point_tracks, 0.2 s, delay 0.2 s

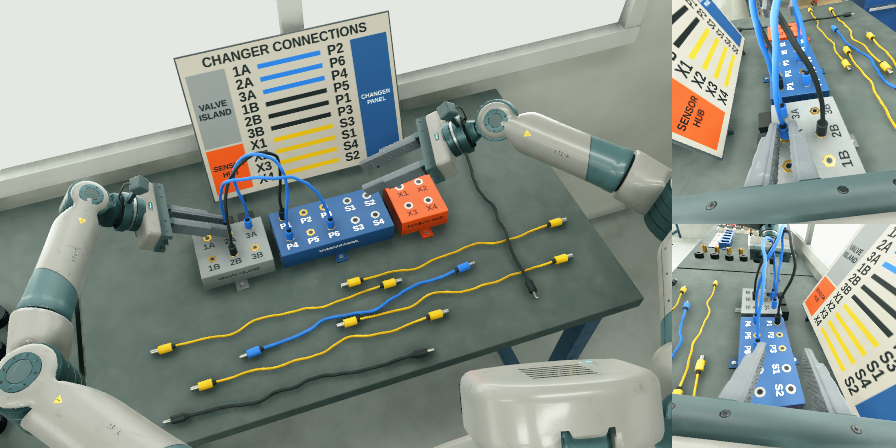R 63 -92 1230, -86 36 37, -7 -79 61, 50. L -220 4 1246, 81 13 57, 30 75 -59, 13. Base. Camera 1053, -4 -60 -80
0: (425.2, 150.1, 1.186)
1: (369.9, 189.0, 1.209)
2: (366.2, 161.6, 1.251)
10: (161.8, 216.6, 1.177)
11: (223.1, 231.6, 1.237)
12: (219.8, 218.6, 1.256)
base: (0.000, 0.000, 0.000)

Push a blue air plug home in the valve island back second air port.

0: (425.0, 150.2, 1.187)
1: (369.7, 189.1, 1.209)
2: (366.0, 161.6, 1.252)
10: (164.0, 220.4, 1.187)
11: (223.8, 232.9, 1.251)
12: (221.8, 225.1, 1.262)
base: (0.000, 0.000, -0.001)
